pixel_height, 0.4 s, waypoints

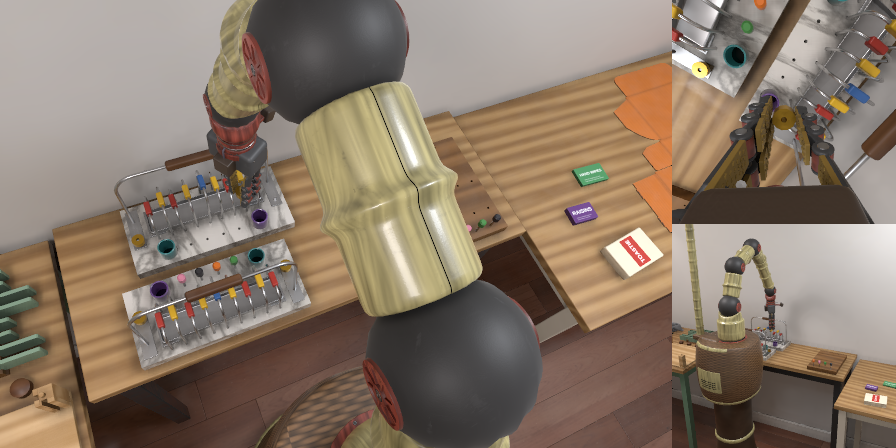R -100 854 501, -3 100 3, -86 -4 52, 24. Base. Camera 1005, 9 89 45, 99 -10 0

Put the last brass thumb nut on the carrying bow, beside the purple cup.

R272178112501491500494 B500500500
